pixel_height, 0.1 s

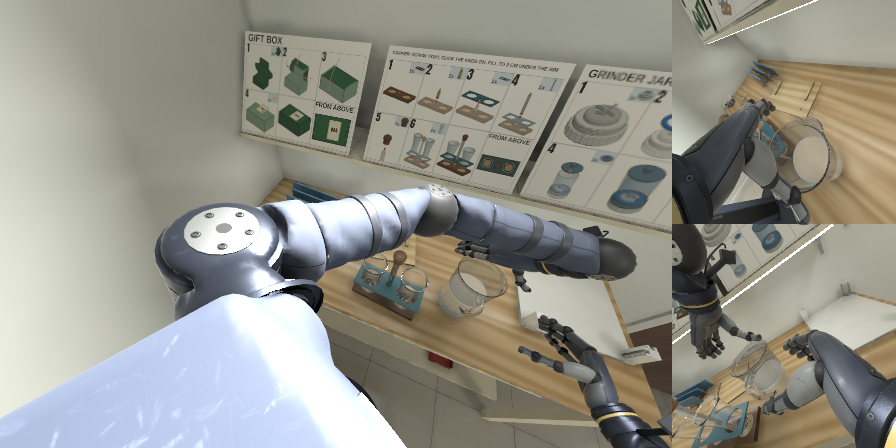R 455 551 133, -56 37 74, 80 0 61, 89, tips 15 -5 124, 21 99 125, 4 98 125, -12 99 122, -27 95 107. L 410 534 294, 1 100 0, 64 -1 -77, 96, tips 15 36 106, 21 -130 107, 4 -130 108, -12 -131 104, -31 -125 83. Base. Head 55 50. Camera 776, 0 76 64, 100 0 0

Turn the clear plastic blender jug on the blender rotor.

R536335224500500500499t500500500i500499500m500500500r500499500l499503498 L488268240t500500501i500499500m500500500r500501500l501500500 B500500500 E499500
